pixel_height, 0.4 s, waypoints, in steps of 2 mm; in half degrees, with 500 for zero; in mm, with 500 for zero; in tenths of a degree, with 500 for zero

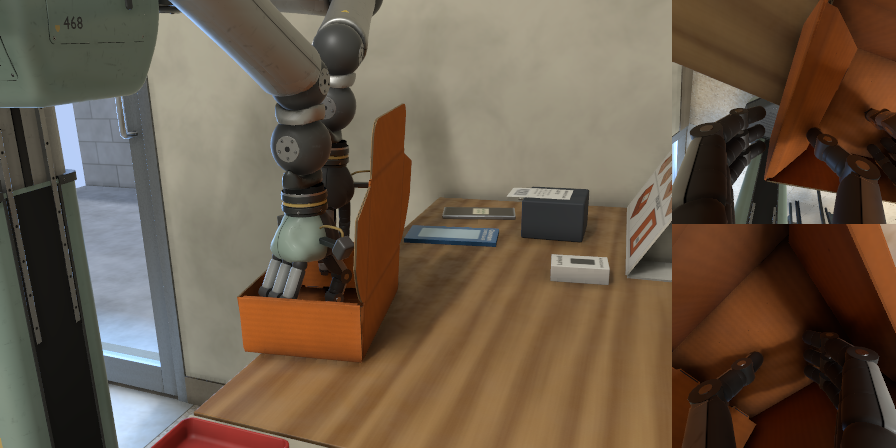R -51 356 791, 0 100 -1, -77 -1 -64, 46, tips 0 -33 144, 23 29 146, 0 30 146, -23 31 146. L -30 322 937, -7 100 0, -8 -1 -100, 48, tips 0 36 145, 23 -29 146, 0 -30 147, -23 -29 146. Base. Camera 1135, -1 28 96, 100 5 0

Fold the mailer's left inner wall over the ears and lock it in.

R309322385500500500504t500497501i500502501m500501501r500500501 L331271394500517492495t500502500i500506500m500508500r500508500 B500500500
